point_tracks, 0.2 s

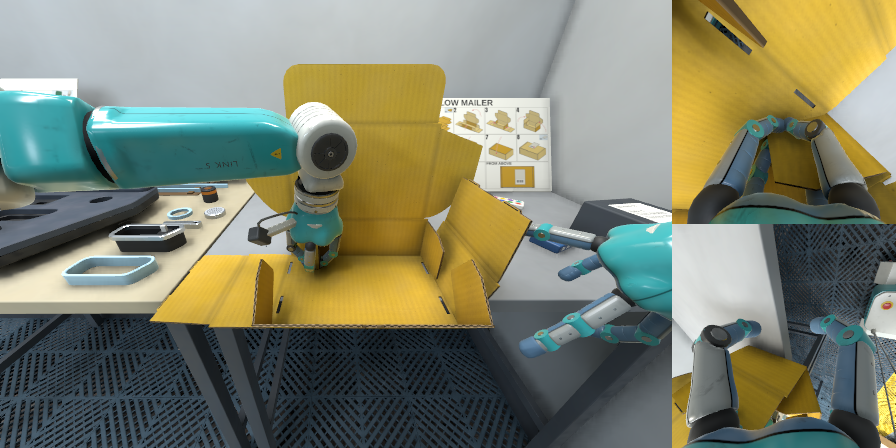R 261 83 278, -17 49 86, -79 46 -42, 124, tips 0 -41 122, 45 0 123, 0 97 107, -98 0 106. L -42 66 407, -11 76 64, -99 -14 -1, 1, tips 0 7 123, 6 0 122, 0 -8 123, -7 0 120. Base. Head 0 29. Camera 1088, 0 -88 -48
0: (711.6, 255.1, 0.175)
1: (576.6, 260.7, 0.308)
2: (528.1, 331.9, 0.248)
3: (0.000, -0.041, 0.122)
4: (0.045, 0.000, 0.123)
5: (0.000, 0.097, 0.107)
6: (-0.098, 0.000, 0.106)
10: (314.8, 204.8, 0.330)
11: (304.9, 259.8, 0.407)
12: (316.9, 261.5, 0.407)
13: (0.000, 0.007, 0.123)
14: (0.006, 0.000, 0.122)
15: (0.000, -0.008, 0.123)
16: (-0.007, 0.000, 0.120)
base: (0.000, 0.000, 0.000)
head: (0.001, 0.500)

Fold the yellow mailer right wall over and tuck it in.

0: (663.9, 253.7, 0.189)
1: (544.4, 254.3, 0.325)
2: (495.9, 320.0, 0.261)
3: (0.000, -0.040, 0.122)
5: (0.000, 0.098, 0.107)
6: (-0.102, 0.000, 0.103)
10: (315.6, 212.8, 0.338)
11: (306.7, 266.9, 0.412)
12: (317.9, 268.3, 0.412)
13: (0.000, -0.020, 0.104)
14: (-0.025, 0.000, 0.094)
15: (0.000, 0.026, 0.093)
16: (0.022, 0.000, 0.096)
head: (-0.001, 0.500)
